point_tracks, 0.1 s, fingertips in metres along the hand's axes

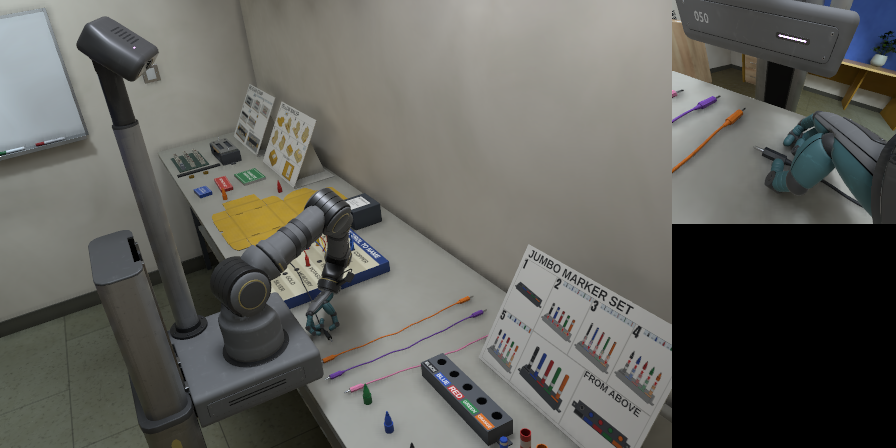R -27 295 1594, 32 94 -9, -91 29 -29, 13, tips 14 22 90, 14 58 92, 6 37 62. Base. Camera 981, -14 -88 -45
0: (310.7, 290.4, 1.605)
1: (330.7, 331.0, 1.599)
2: (319.4, 335.2, 1.590)
3 thumb: (0.014, 0.022, 0.090)
4 index: (0.014, 0.058, 0.092)
5 middle: (0.006, 0.037, 0.062)
base: (0.000, 0.000, 0.000)

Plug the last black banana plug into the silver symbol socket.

0: (311.6, 294.2, 1.607)
1: (331.6, 334.7, 1.601)
2: (320.4, 338.9, 1.592)
4 index: (0.014, 0.059, 0.092)
5 middle: (0.006, 0.036, 0.062)
